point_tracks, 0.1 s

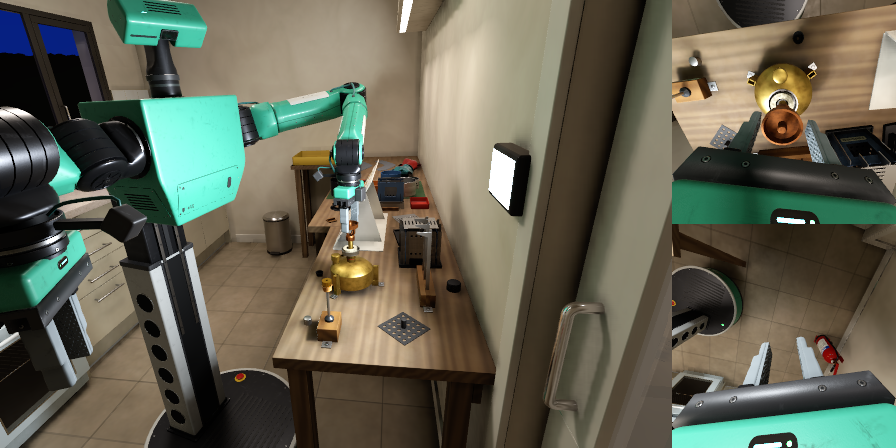R -271 139 350, 5 93 35, 28 33 -90, 34. L 41 1 1010, 4 93 36, 44 -34 83, 60. Base. Camera 566, -5 -93 -36
0: (25.8, 252.6, 0.308)
1: (79.0, 342.3, 0.375)
2: (56.7, 378.9, 0.326)
10: (348.0, 183.3, 0.967)
11: (354.4, 218.7, 1.043)
12: (343.3, 227.9, 0.977)
base: (0.000, 0.000, 0.000)

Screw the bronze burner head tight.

0: (25.9, 252.4, 0.308)
1: (79.1, 342.2, 0.374)
2: (56.7, 378.9, 0.326)
10: (347.7, 183.3, 0.966)
11: (349.0, 218.4, 1.046)
12: (349.0, 228.3, 0.972)
